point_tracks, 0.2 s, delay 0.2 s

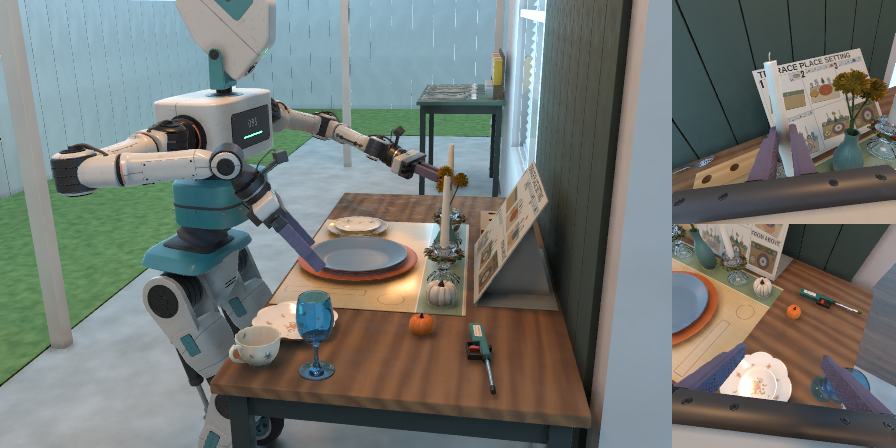R -49 59 1385, 63 70 35, 18 30 -94, 128. L 332 -125 1933, 81 41 -41, -54 27 -80, 18. Base. Camera 679, -3 -95 -31
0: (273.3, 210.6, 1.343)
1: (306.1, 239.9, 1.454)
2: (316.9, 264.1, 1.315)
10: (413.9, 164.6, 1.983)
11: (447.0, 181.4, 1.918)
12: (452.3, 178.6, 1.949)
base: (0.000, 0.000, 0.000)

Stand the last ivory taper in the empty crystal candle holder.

0: (274.2, 210.9, 1.343)
1: (306.9, 240.3, 1.454)
2: (317.8, 264.6, 1.315)
10: (414.4, 174.7, 1.990)
11: (448.6, 191.9, 1.935)
12: (451.3, 190.2, 1.951)
